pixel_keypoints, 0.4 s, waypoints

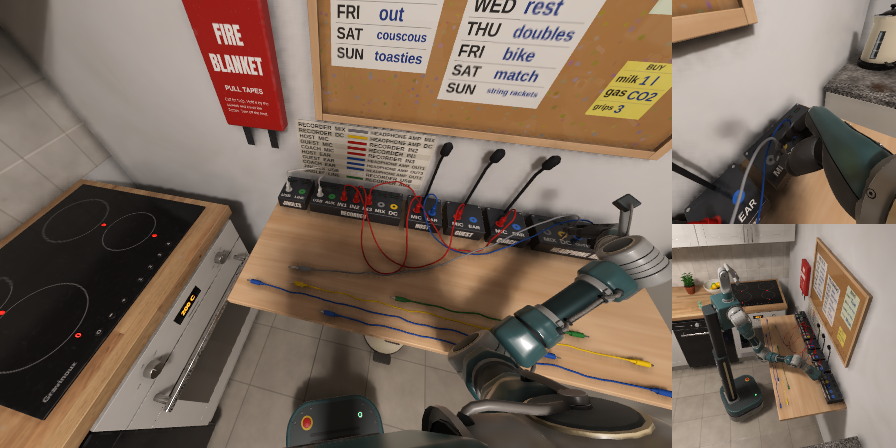R 612 13 630, -8 -12 99, 99 -15 7, 2, tips 15 35 124, 16 59 126, 7 45 64, -10 43 56, -22 42 52. Base. Head -7 52. Camera 1537, 0 -62 -78

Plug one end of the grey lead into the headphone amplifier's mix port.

R795518498733507499738505498t502507498i501492498m500500500r500499500l500500500
